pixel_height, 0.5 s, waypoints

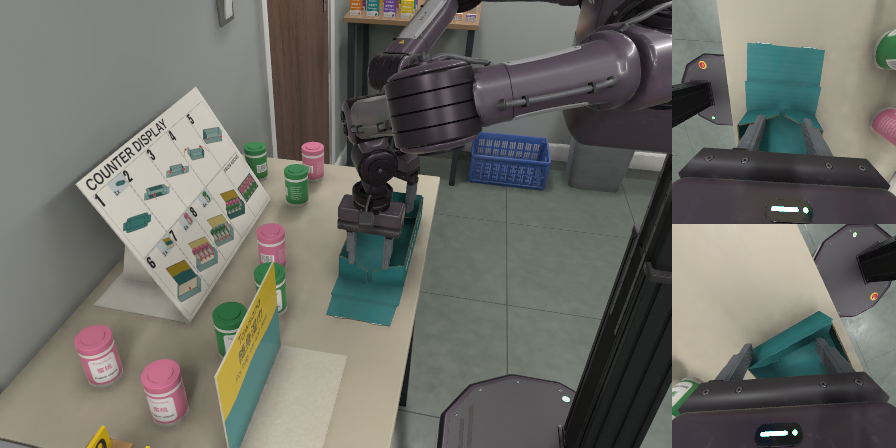R 117 667 1070, 0 100 0, 75 0 -66, 90. L 58 652 835, -1 100 0, -96 -1 26, 53. Base. Camera 712, 0 57 82, 100 0 0

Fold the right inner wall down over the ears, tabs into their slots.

R389199040516493519500 L368262050500500499505 B500500500
